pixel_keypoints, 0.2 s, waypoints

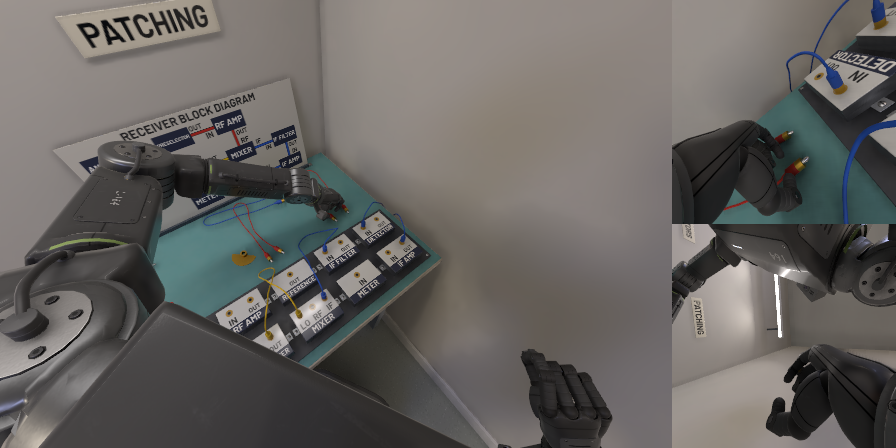R 259 167 329, -4 -85 53, -41 -47 -78, 12, tips 14 22 90, 14 57 91, 5 36 63, -8 34 55, -18 33 50. L -13 -30 757, 0 60 80, -72 56 -42, 12, tips 15 -22 90, 14 -57 92, 5 -36 62, -8 -34 55, -18 -33 49. Base. Head 22 53. Camera 1450, 0 -60 -80

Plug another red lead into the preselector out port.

R740861500t500499500i500500500m500500500r500500499l500500499 L494446510491491509498483508i500500500m500500500r500500500l500500500 B500500500
